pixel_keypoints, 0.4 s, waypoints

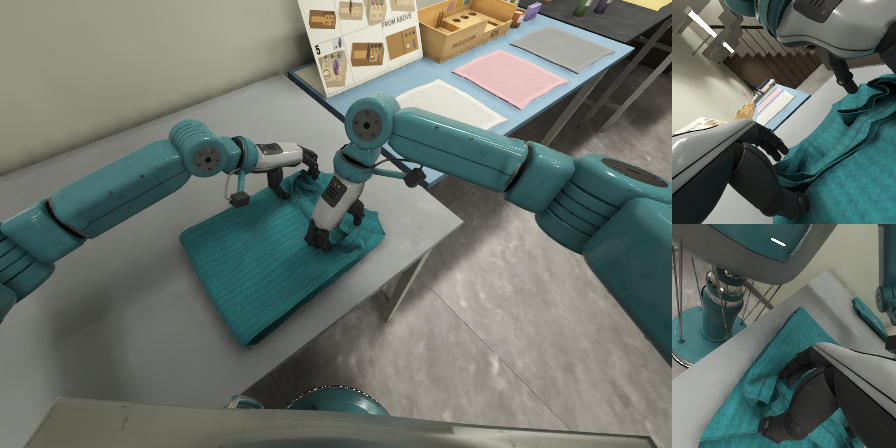R 11 17 532, 16 45 88, -78 60 -16, 60, tips 15 9 124, 21 84 125, 4 85 125. L -80 -86 601, 19 43 88, -78 62 -13, 60, tips 15 -9 124, 21 -84 125, 4 -84 125. Base. Head 3 56. Camera 493, 0 -56 -83

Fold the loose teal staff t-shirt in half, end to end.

R504454516530484513495524512t500500500i500500500m500500500 L451377514t500499501i500500500m500500500 B500500500 E501500
